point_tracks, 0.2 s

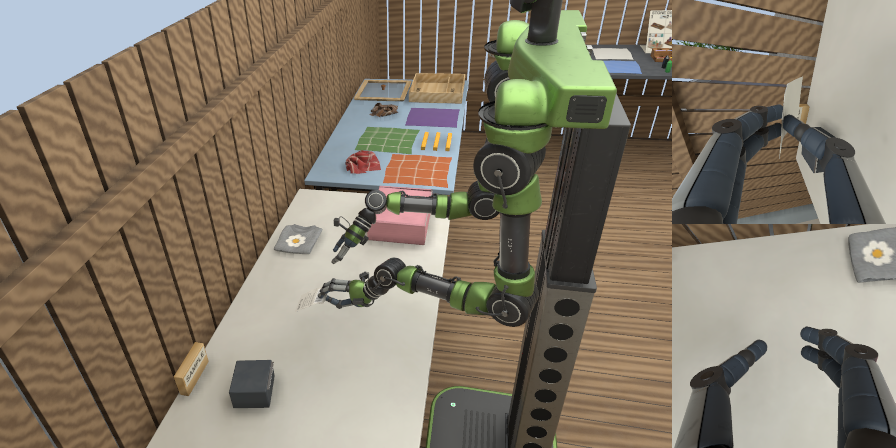R 4 107 1806, -50 62 60, 25 -56 79, 37, tips 0 -28 146, 12 26 147, -12 26 146. L -35 216 1593, -93 9 35, 27 82 51, 0, tips 0 6 144, 12 -8 146, -12 -6 146. Base. Camera 1299, -7 -82 -56
0: (354.3, 232.8, 1.734)
1: (334.1, 259.2, 1.784)
2: (338.2, 249.1, 1.829)
3: (0.000, -0.028, 0.146)
4: (0.012, 0.026, 0.147)
5: (-0.012, 0.026, 0.146)
10: (361.0, 292.5, 1.551)
11: (324.5, 296.6, 1.598)
12: (322.6, 291.6, 1.588)
13: (0.000, 0.006, 0.144)
14: (0.012, -0.008, 0.146)
15: (-0.012, -0.006, 0.146)
base: (0.000, 0.000, 0.000)

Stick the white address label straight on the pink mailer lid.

0: (354.9, 232.2, 1.736)
1: (334.7, 258.6, 1.786)
2: (338.8, 248.6, 1.831)
10: (361.6, 291.6, 1.553)
11: (325.0, 295.7, 1.600)
12: (323.2, 290.7, 1.590)
13: (0.000, -0.001, 0.141)
14: (0.012, -0.001, 0.143)
15: (-0.012, 0.003, 0.142)
base: (-0.006, -0.024, 0.000)
